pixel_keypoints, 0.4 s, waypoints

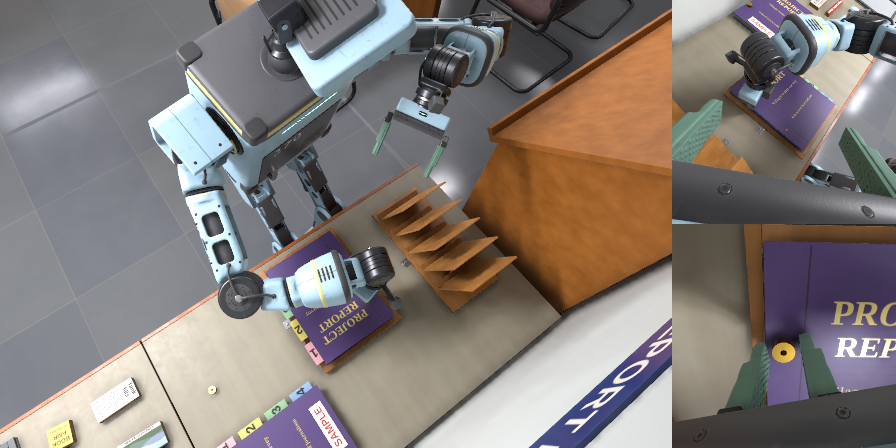R 96 186 1178, 1 43 90, -65 69 -32, 29. L 143 -137 941, -38 87 31, -89 -43 13, 110. Base. Camera 1195, -2 -43 -90

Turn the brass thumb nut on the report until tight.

R537579499531587501536613497 B500500500
